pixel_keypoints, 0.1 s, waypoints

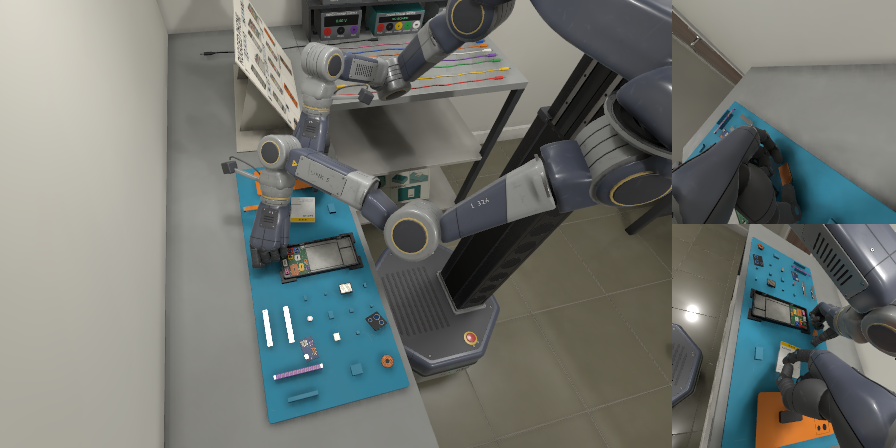R -44 -140 881, 0 41 91, -27 88 -39, 0, tips 33 78 94, 29 110 121, 5 40 64, -10 37 59, -22 38 55. L -154 66 816, -5 57 82, 18 -80 57, 17, tips 17 -24 107, 17 -69 108, 6 -44 74, -9 -40 66, -21 -39 59. Base. Camera 1518, 5 -57 -82

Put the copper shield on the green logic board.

R478365500482407500480417500t500500500i499499500m500499500r500500500l500500501 L424496500433534498428551502t500496500i500504500m500500499r500500499l499500499 B500500500
